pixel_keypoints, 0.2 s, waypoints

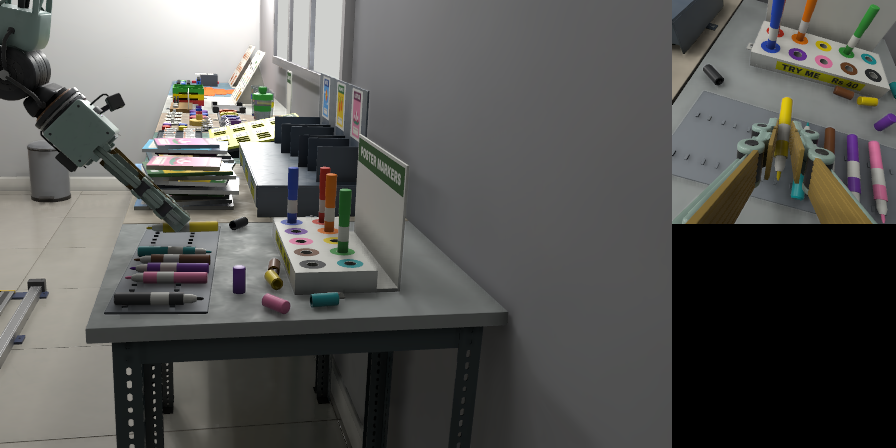R -282 -15 1192, 68 68 28, 24 16 -96, 16. Base. Camera 388, 4 -96 -27

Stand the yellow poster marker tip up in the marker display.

R292399494344470489346471502 B500500500
